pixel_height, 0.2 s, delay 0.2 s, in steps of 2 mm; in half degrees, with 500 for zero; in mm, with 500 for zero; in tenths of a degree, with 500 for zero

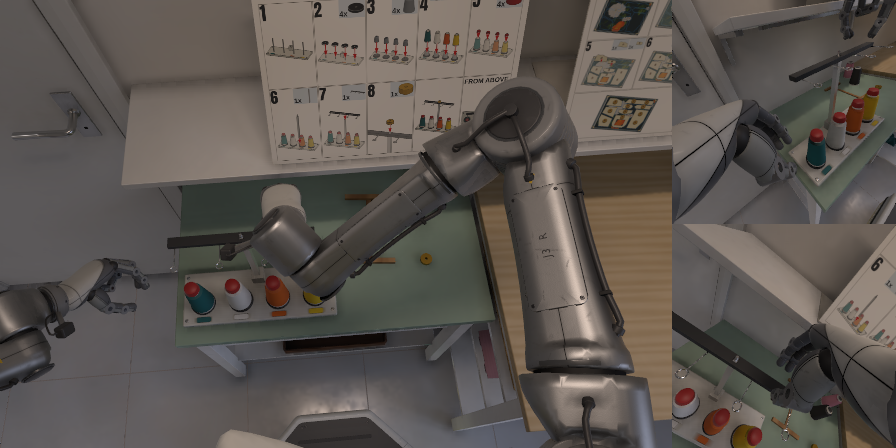R -109 860 384, -2 100 2, -11 -2 99, 36, tips 14 25 134, 26 76 135, 7 77 136, -11 43 71. L -400 973 285, 42 91 -6, -24 5 -97, 29, tips 15 -28 134, 26 -73 135, 7 -73 135, -10 -43 71. Base. Camera 1884, 0 91 41, 100 0 0

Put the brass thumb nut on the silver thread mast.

R331224502499497500499t499500500i500500500m500500500r500500500 L147286457494489467499t500500500i500500500m500500500r500500500 B500500500
